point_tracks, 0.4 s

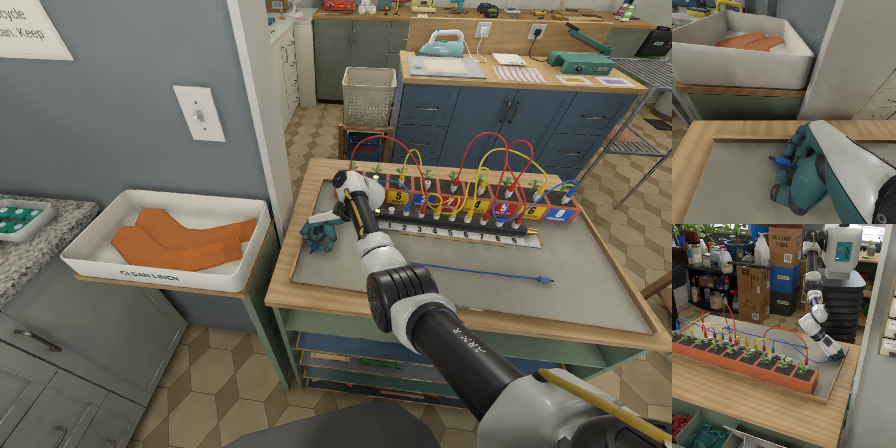R -57 71 804, -19 91 36, -85 -34 40, 10, tips 18 29 106, 17 65 108, 6 43 74, -10 40 66, -21 39 60. Base. Head -13 45. Camera 644, 0 -69 -72
0: (322.4, 208.8, 0.760)
1: (319.3, 250.0, 0.798)
2: (310.5, 246.1, 0.810)
3: (0.018, 0.029, 0.106)
4: (0.017, 0.065, 0.108)
5: (0.006, 0.043, 0.074)
6: (-0.010, 0.040, 0.066)
7: (-0.021, 0.039, 0.060)
base: (0.000, 0.000, 0.000)
head: (-0.227, 0.785)

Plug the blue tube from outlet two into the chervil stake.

0: (322.3, 210.8, 0.765)
1: (319.3, 251.7, 0.802)
2: (310.5, 247.7, 0.814)
3: (0.018, 0.028, 0.107)
5: (0.006, 0.043, 0.073)
7: (-0.021, 0.039, 0.059)
head: (-0.229, 0.785)
